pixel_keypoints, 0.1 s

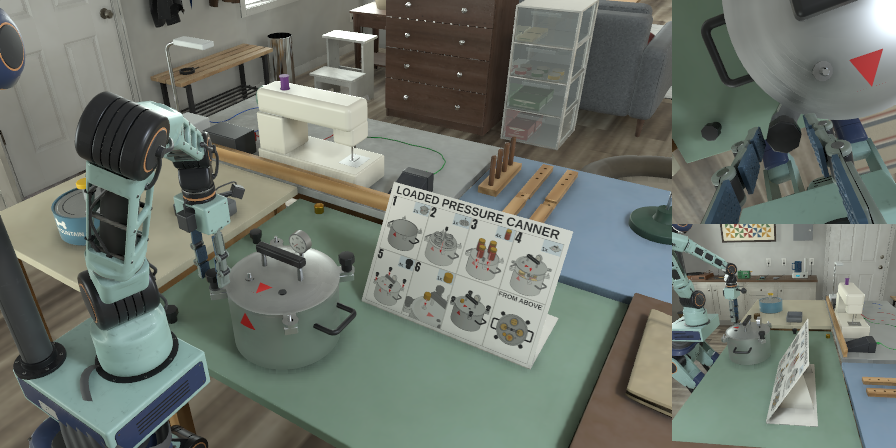R -259 102 1246, 3 85 52, 79 30 -54, 47. Base. Camera 1692, -4 -85 -53

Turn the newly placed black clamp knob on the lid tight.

R369498500363568491392572510 B500500500
